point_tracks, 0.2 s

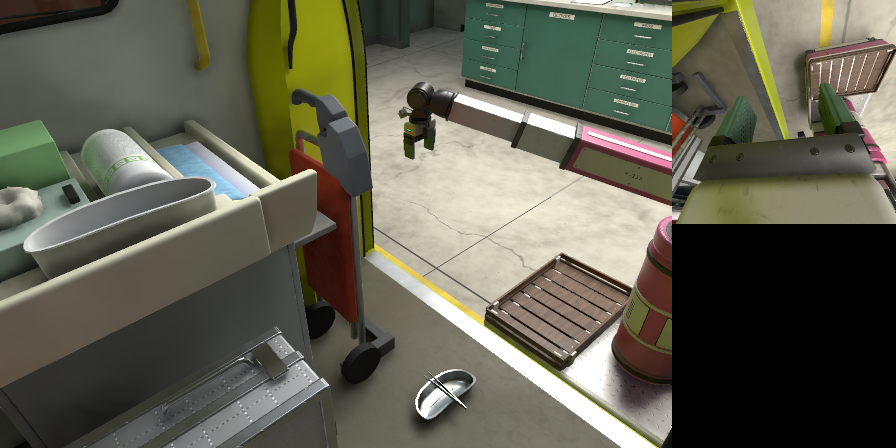R 275 -245 1571, 8 81 58, 80 -40 45, 78. Camera 1118, -8 -82 -57
0: (419.2, 114.6, 1.502)
1: (407.5, 153.8, 1.549)
2: (428.8, 144.1, 1.594)

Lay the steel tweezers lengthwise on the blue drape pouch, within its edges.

0: (422.4, 127.8, 1.470)
1: (410.4, 167.5, 1.516)
2: (432.1, 157.2, 1.561)
